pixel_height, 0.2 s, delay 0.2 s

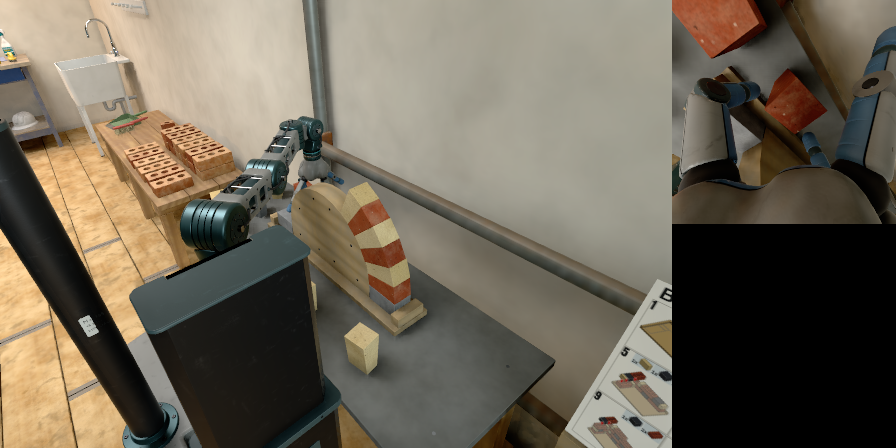R -116 722 1247, 1 100 0, 71 0 -71, 88, tips 0 -53 157, 124 0 138, 0 54 157, -124 0 138. Base. Camera 821, -4 56 83, 100 7 0

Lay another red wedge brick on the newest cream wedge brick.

R319199089501500500501t500499500i500500500m500501500r501500501 B500500500
